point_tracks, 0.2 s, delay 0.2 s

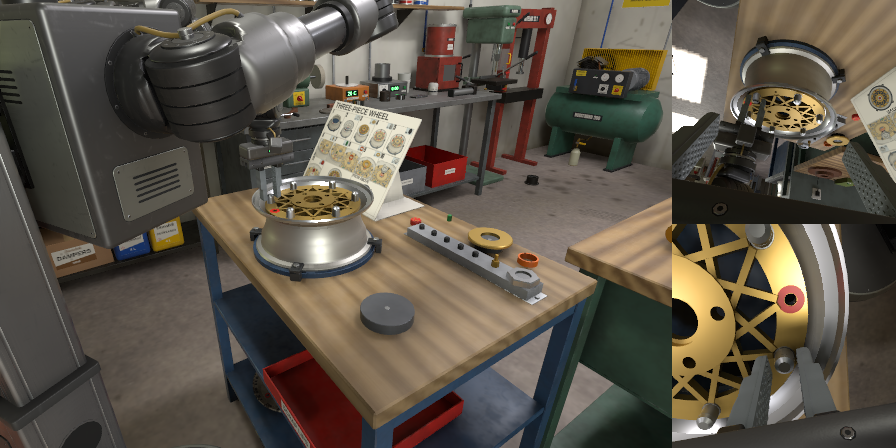R -153 -71 935, 1 90 43, -80 26 -53, 24. L -267 -305 1043, 44 89 -9, 72 -30 62, 110. Base. Camera 477, -1 -90 -43
0: (264.9, 141.3, 0.883)
1: (277.6, 190.3, 0.947)
2: (260.9, 194.5, 0.923)
10: (212.6, 65.9, 1.053)
11: (253.2, 102.6, 1.083)
12: (208.9, 108.6, 1.002)
base: (0.000, 0.000, 0.000)

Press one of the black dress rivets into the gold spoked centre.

0: (278.1, 124.7, 0.872)
1: (290.8, 175.2, 0.936)
2: (272.7, 179.5, 0.910)
10: (212.6, 65.8, 1.053)
11: (253.2, 102.6, 1.083)
12: (208.9, 108.5, 1.002)
